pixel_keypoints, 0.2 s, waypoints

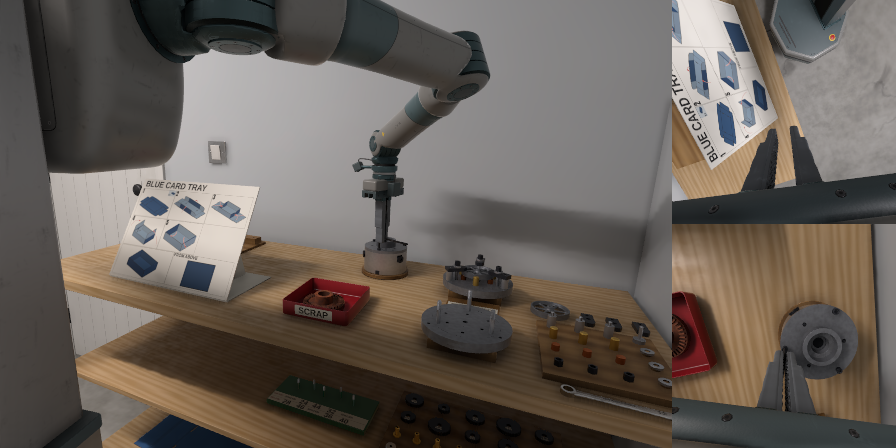R 128 39 1083, -1 98 22, 69 -15 71, 4. L -611 -196 960, -1 98 21, -59 17 -79, 19. Base. Camera 390, 1 -98 -21

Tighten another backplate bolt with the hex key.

R545456500542520503546519495 L249306500
